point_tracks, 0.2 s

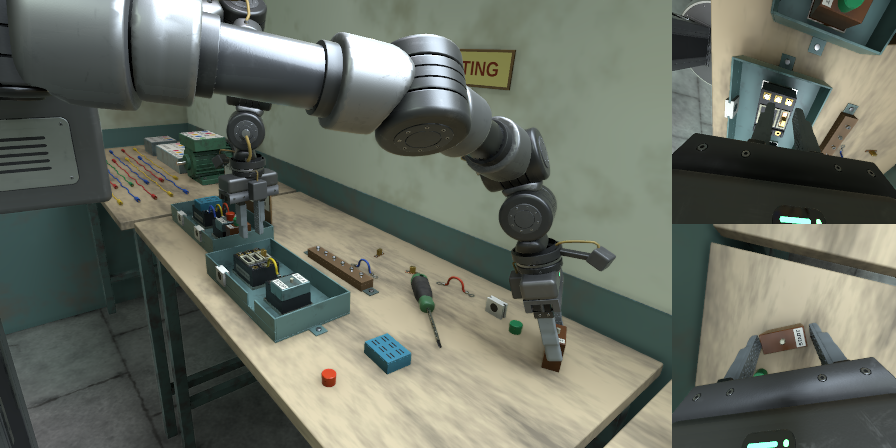R 338 177 694, 28 94 19, -46 31 -83, 68. L -177 12 937, -2 93 37, 77 -22 60, 26. Camera 1272, 2 -93 -36
0: (538.8, 266.1, 0.671)
1: (555.3, 323.5, 0.731)
2: (552.2, 353.3, 0.658)
10: (247.3, 172.9, 0.893)
11: (259.8, 226.3, 0.951)
12: (240.4, 231.3, 0.924)

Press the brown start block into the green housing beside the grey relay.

0: (538.7, 266.4, 0.671)
1: (554.6, 330.0, 0.715)
2: (552.9, 346.3, 0.675)
10: (268.2, 162.2, 0.951)
11: (278.4, 213.0, 1.010)
12: (261.3, 217.6, 0.981)
